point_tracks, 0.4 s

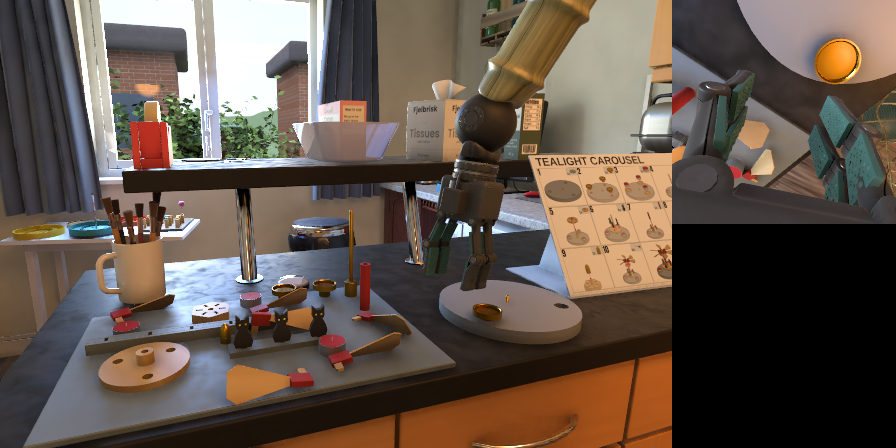R 186 75 668, -15 97 17, 61 23 -76, 62. Base. Camera 311, 0 -98 -21
0: (469.0, 195.7, 0.647)
1: (432.8, 262.8, 0.699)
2: (475.8, 279.3, 0.636)
base: (0.000, 0.000, 0.000)

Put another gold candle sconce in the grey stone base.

0: (409.7, 182.4, 0.631)
1: (380.6, 241.7, 0.712)
2: (391.6, 265.4, 0.636)
